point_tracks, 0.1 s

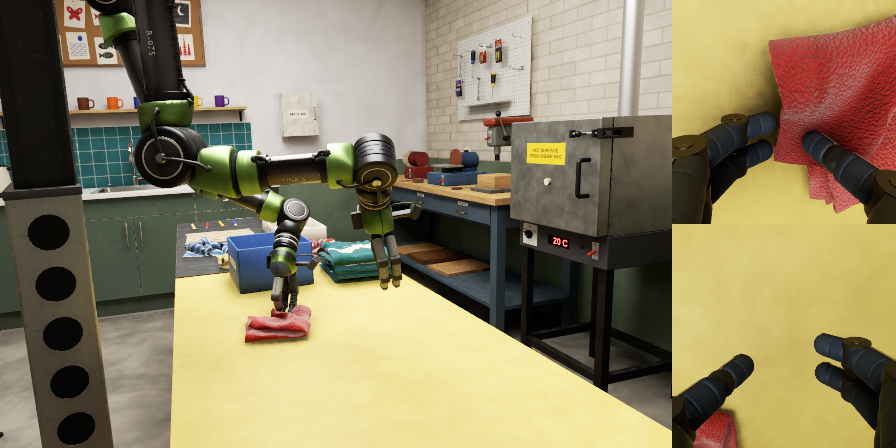R 96 98 958, 18 96 21, 13 19 -97, 44, tips 0 -31 146, 12 30 147, -12 30 146. L -125 209 1210, 1 100 3, -25 3 -97, 19, tips 0 22 144, 12 -15 146, -12 -15 146. Base. Camera 1227, -4 -98 -17
0: (375.0, 213.8, 0.933)
1: (381.4, 269.8, 0.989)
2: (389.0, 279.5, 0.927)
3: (0.000, -0.031, 0.146)
4: (0.012, 0.030, 0.147)
5: (-0.012, 0.030, 0.146)
10: (282.7, 260.0, 1.206)
11: (280.2, 311.2, 1.191)
12: (286.0, 308.0, 1.229)
13: (0.000, 0.022, 0.144)
14: (0.012, -0.015, 0.146)
15: (-0.012, -0.015, 0.146)
base: (0.000, 0.000, 0.000)

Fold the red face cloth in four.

0: (375.1, 214.0, 0.932)
1: (381.4, 269.9, 0.989)
2: (389.0, 279.7, 0.927)
10: (282.4, 261.2, 1.204)
11: (280.0, 312.5, 1.190)
12: (285.7, 309.2, 1.227)
13: (0.000, 0.024, 0.145)
14: (0.012, -0.010, 0.146)
15: (-0.012, -0.011, 0.146)
